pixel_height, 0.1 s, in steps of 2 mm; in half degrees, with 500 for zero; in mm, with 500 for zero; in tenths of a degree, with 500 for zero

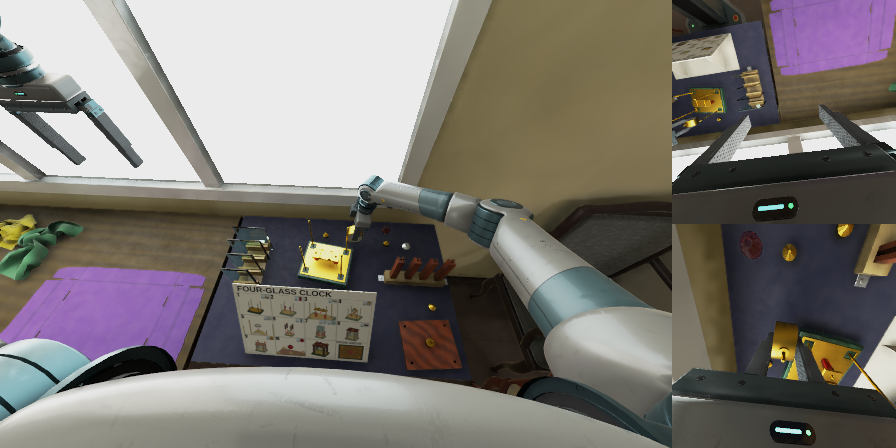R 78 764 501, -14 99 1, -9 0 -100, 36. L -520 329 416, 0 100 0, -100 0 7, 128. Base. Camera 1636, 0 81 58, 100 0 0

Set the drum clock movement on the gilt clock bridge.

R354223468500501501464 L105158653500500500500 B500500500
